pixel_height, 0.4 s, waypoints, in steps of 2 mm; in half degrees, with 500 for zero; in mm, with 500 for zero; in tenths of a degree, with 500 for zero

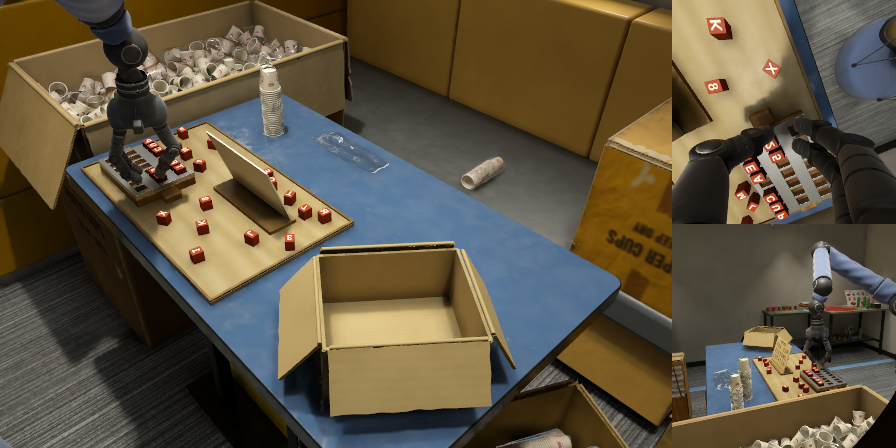R -395 654 1009, -6 100 0, -97 -6 -23, 23, tips 0 -24 176, 15 22 178, -15 22 178. Base. Camera 1492, 0 62 78, 100 0 0

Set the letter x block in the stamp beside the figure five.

R159203407501514496499t500500500i500500500m500500500 B500500500
